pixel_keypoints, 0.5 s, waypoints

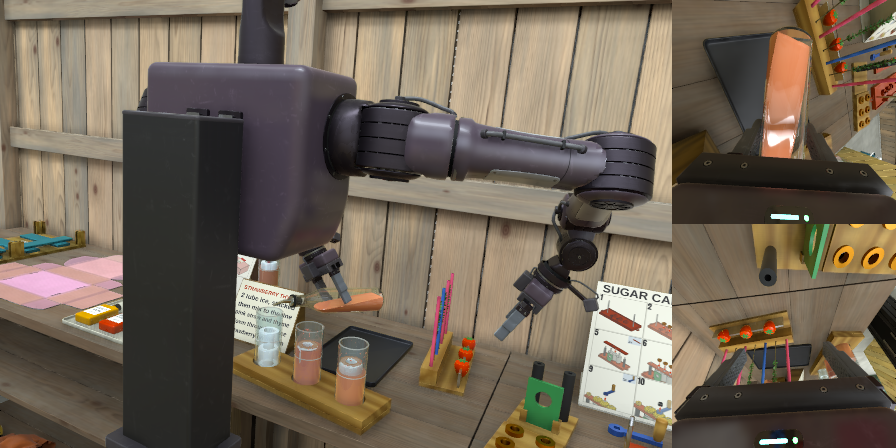R 358 209 1077, -50 76 40, -48 14 -87, 110. L 5 188 1264, 45 89 -4, 56 -31 -77, 59. Base. Camera 570, 7 -98 -19

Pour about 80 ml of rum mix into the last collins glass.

R707586499675634499663663499 L466526478507573491496581489 B500500500
